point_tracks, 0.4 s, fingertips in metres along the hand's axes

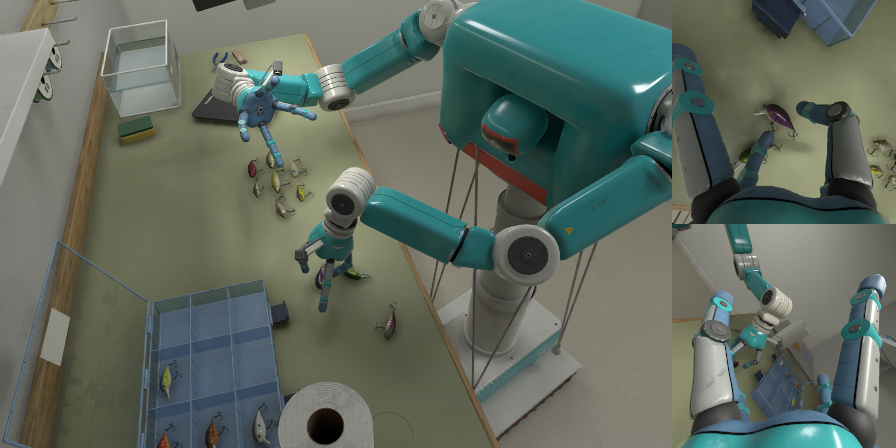R -108 -187 948, 57 55 -60, -82 36 -44, 126, tips 0 -72 124, 90 0 114, 0 73 123, -91 0 113. L -32 91 979, -27 67 69, -96 -16 -22, 40, tips 0 27 123, 96 0 109, 0 -27 123, -94 0 110. Camera 801, -7 -70 -71
0: (249.1, 99.7, 1.020)
1: (310.7, 114.9, 0.980)
2: (244.1, 135.9, 0.915)
3 thumb: (0.000, -0.072, 0.124)
4 index: (0.090, 0.000, 0.114)
5 middle: (0.000, 0.073, 0.123)
6 ring: (-0.091, 0.000, 0.113)
10: (335.3, 229.1, 0.896)
11: (304.1, 267.1, 0.973)
12: (333.6, 271.2, 0.986)
13 thumb: (0.000, 0.027, 0.123)
14 index: (0.096, 0.000, 0.109)
15 middle: (0.000, -0.027, 0.123)
16 ring: (-0.094, 0.000, 0.110)

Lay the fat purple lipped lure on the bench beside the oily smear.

0: (249.2, 99.7, 1.020)
1: (310.8, 114.9, 0.980)
2: (244.2, 135.9, 0.915)
4 index: (0.094, 0.000, 0.111)
5 middle: (0.000, 0.072, 0.123)
6 ring: (-0.094, 0.000, 0.110)
10: (333.7, 229.2, 0.897)
11: (304.2, 267.9, 0.974)
12: (333.9, 271.5, 0.987)
14 index: (0.096, 0.000, 0.108)
16 ring: (-0.096, 0.000, 0.109)
